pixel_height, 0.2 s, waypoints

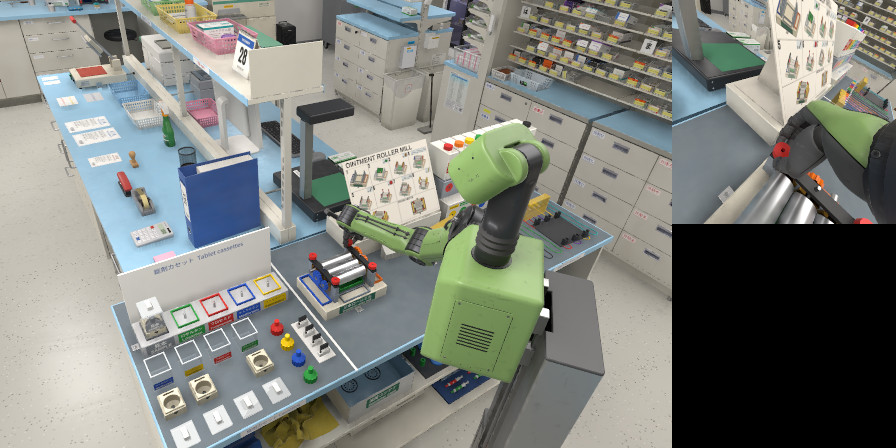R 103 1071 1377, -19 97 12, 59 1 81, 18, tips 16 30 124, 23 64 125, 6 63 123, -10 43 56. Base. Camera 1209, 3 58 81, 100 -5 0

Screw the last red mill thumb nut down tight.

R348241138500501500485t502525490i498485495m500490497r500499500 B500500500
